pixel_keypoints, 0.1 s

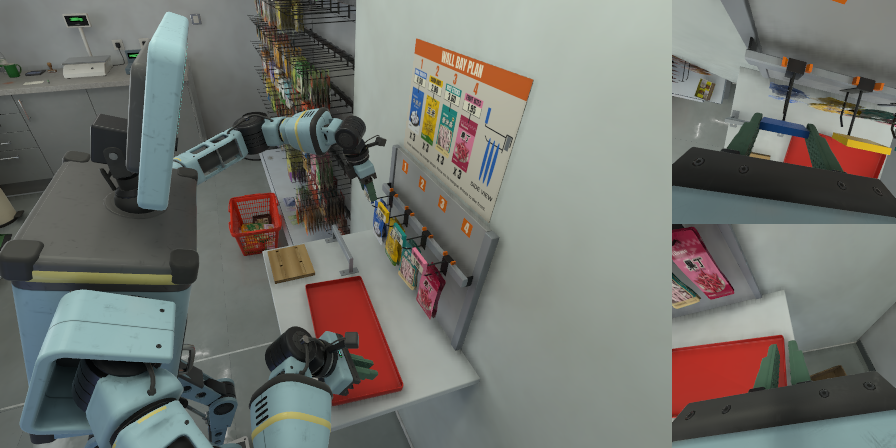R 70 310 762, 73 38 57, 31 56 -77, 14. L 101 -101 1103, 30 70 65, 31 57 -76, 59. Base. Camera 1674, 0 -80 -59

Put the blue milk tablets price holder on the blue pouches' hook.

R490701500 L522403500537462496526440505 B500500500
